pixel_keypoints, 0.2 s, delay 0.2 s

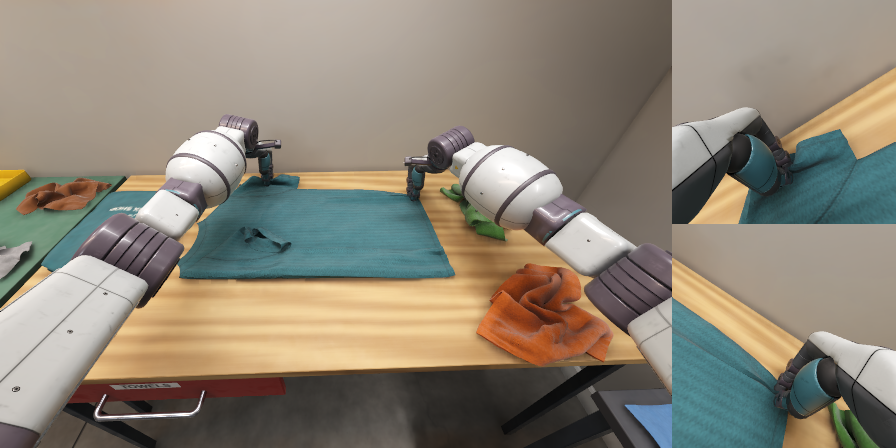R 255 -100 916, -1 74 67, -3 -67 74, 0, tips 23 47 154, 31 64 155, 7 61 153. L -242 -158 982, 1 75 66, 4 66 -75, 0, tips 21 -46 153, 30 -61 154, 7 -60 153. Base. Head 0 41. Camera 1370, 0 -75 -66

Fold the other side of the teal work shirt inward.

R584403486578454490576448490t504540481i497473486m500490495 L422375461429426469429421468t505461482i498526487m500510494 B500500500 E499500
